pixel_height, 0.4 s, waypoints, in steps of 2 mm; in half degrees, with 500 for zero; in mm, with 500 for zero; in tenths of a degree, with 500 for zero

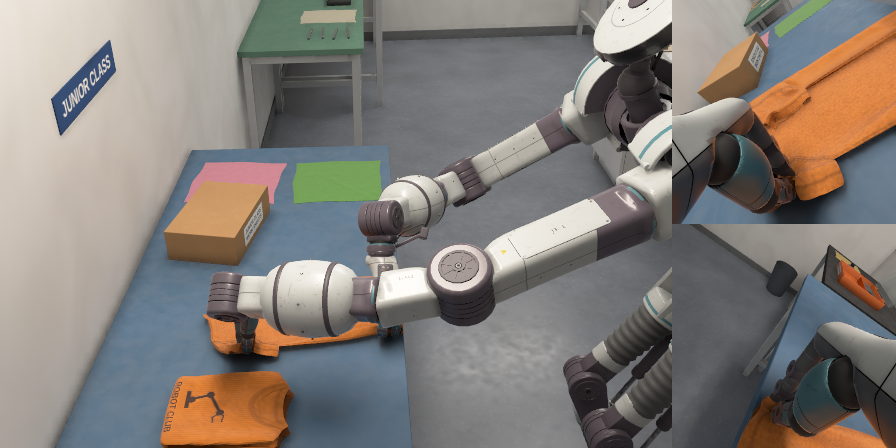R 83 1064 1330, 0 100 1, -6 1 -100, 0, tips 21 46 154, 32 63 155, 5 59 154. L -237 1050 1283, -3 100 5, 12 6 -99, 0, tips 19 -45 154, 27 -65 155, 6 -61 155. Base. Camera 1892, -2 51 86, 100 4 0

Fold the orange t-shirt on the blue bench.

R390322419494500499500t503529488i496480492m501493497 L246325434499497504500t505470488i501521491m501509495 B500500500
